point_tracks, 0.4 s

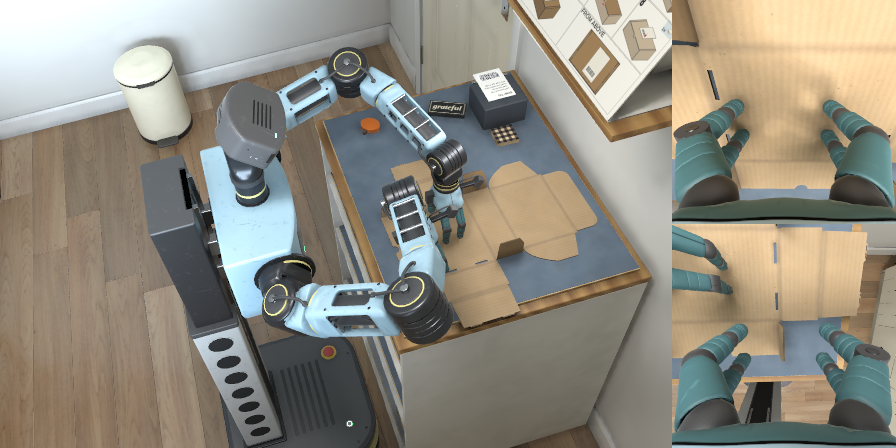R 206 69 1587, 34 56 76, 26 72 -65, 73, tips 19 -45 131, 19 44 131, -19 45 131, -19 -47 132. L 264 -7 1750, 11 61 78, 27 74 -61, 80, tips 18 48 131, 19 -49 131, -19 -48 130, -19 51 131. Base. Camera 1422, -10 -61 -78
0: (415.0, 223.8, 1.497)
1: (422.0, 239.0, 1.617)
2: (436.6, 270.5, 1.557)
3: (0.019, -0.045, 0.131)
4: (0.019, 0.044, 0.131)
5: (-0.019, 0.045, 0.131)
6: (-0.019, -0.047, 0.132)
10: (445.1, 187.7, 1.656)
11: (452.1, 235.5, 1.719)
12: (437.0, 204.8, 1.781)
13: (0.018, 0.048, 0.131)
14: (0.019, -0.049, 0.131)
15: (-0.019, -0.048, 0.130)
16: (-0.019, 0.051, 0.131)
base: (0.000, 0.000, 0.000)

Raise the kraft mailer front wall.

0: (413.1, 234.4, 1.519)
1: (426.6, 250.0, 1.630)
2: (435.8, 270.4, 1.594)
3: (0.019, -0.027, 0.131)
4: (0.019, 0.027, 0.131)
5: (-0.019, 0.028, 0.132)
6: (-0.019, -0.030, 0.132)
10: (445.1, 190.4, 1.664)
11: (451.7, 237.7, 1.728)
12: (436.7, 207.2, 1.789)
13: (0.018, 0.047, 0.132)
14: (0.019, -0.048, 0.131)
15: (-0.019, -0.047, 0.131)
16: (-0.019, 0.050, 0.131)
